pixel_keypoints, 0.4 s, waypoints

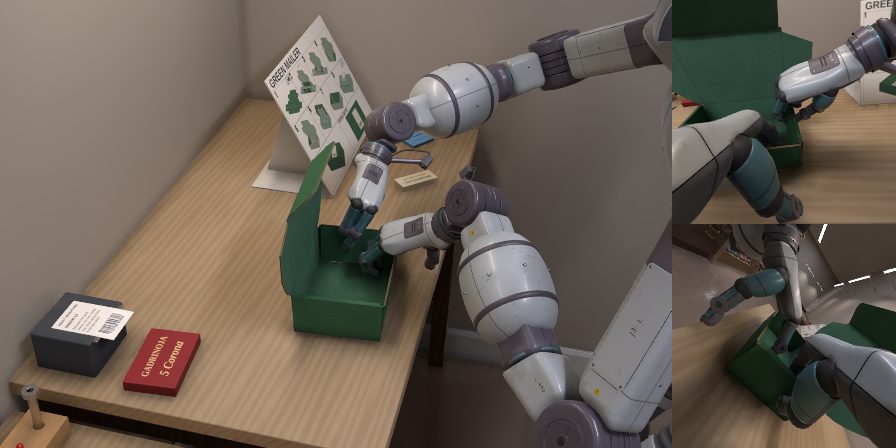R 23 35 1747, -39 85 35, -16 31 -94, 1, tips 19 45 150, 24 74 152, 9 58 78. L 129 75 1711, 3 54 84, 100 -3 -1, 86, tips 21 -6 153, 30 -110 154, 5 -116 155. Base. Camera 1028, 1 -84 -54

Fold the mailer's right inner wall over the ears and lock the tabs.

R534462509511539506510543509t504516496i503484494m500497502 L566501510591548509539552510t500499500i500500500m501508499 B500500500
